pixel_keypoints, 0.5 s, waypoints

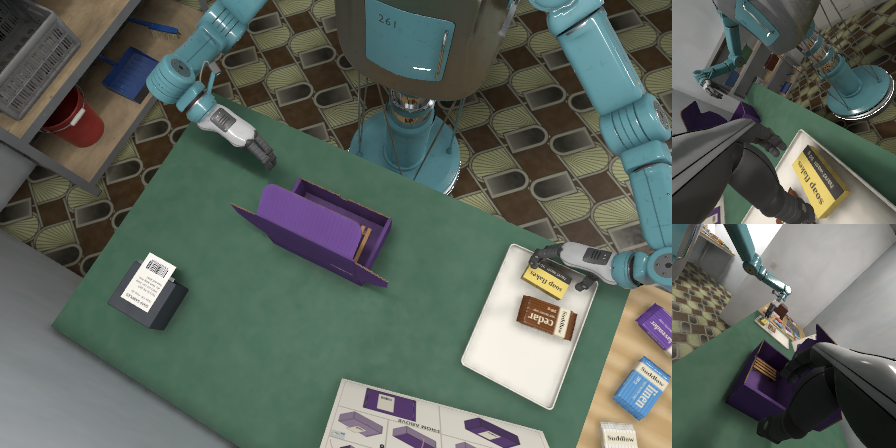R -168 -148 923, 28 44 85, 74 46 -49, 63, tips 16 8 125, 21 86 125, 4 86 125. L 464 102 893, -5 47 88, 81 53 -24, 80, tips 15 1 124, 21 -94 125, 4 -94 125. Base. Camera 1847, -8 -31 -95

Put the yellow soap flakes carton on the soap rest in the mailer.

R394342500t500500500i500500500m500499501 L752535500746595498694549502t500511499i500488499m500488500 B500500500
